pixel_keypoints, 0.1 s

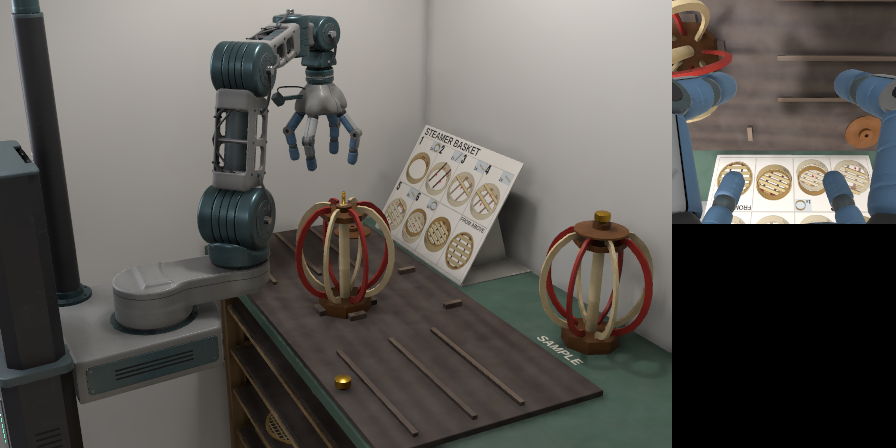R -28 -150 1749, 4 93 35, 35 -34 87, 109, tips 0 -63 158, 65 0 158, 0 65 158, -66 0 158. Base. Camera 753, -2 -94 -35

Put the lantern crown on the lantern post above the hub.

R488315536481403541499383529t500512500i489500500m500489500r511500500 B500500500
